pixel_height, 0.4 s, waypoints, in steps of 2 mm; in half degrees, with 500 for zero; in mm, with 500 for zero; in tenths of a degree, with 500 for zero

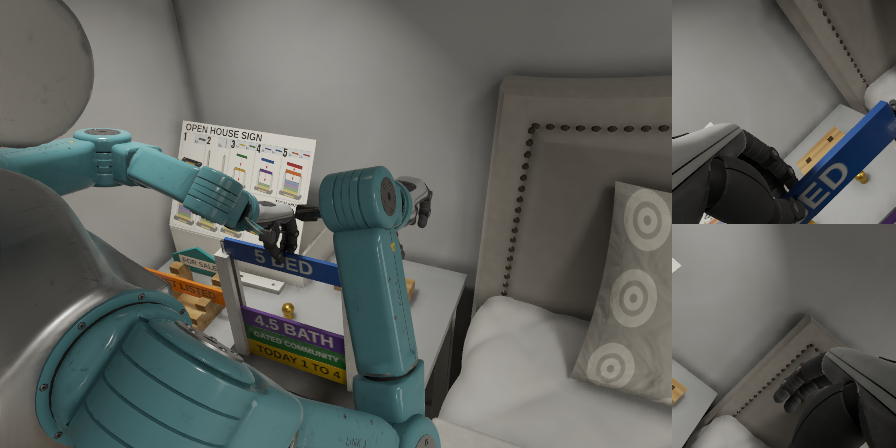R 81 432 611, 17 95 27, 49 -32 81, 49, tips 15 15 124, 24 78 125, 7 78 126. L -127 549 736, 4 100 8, -46 9 -88, 3, tips 15 -39 124, 24 -57 125, 6 -56 125. Base. Camera 1613, -3 55 83, 100 6 0

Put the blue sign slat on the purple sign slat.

R407234591500500500501i500500500m500500500 L286289490500500500497t500486495i499506498m499508496 B500500500
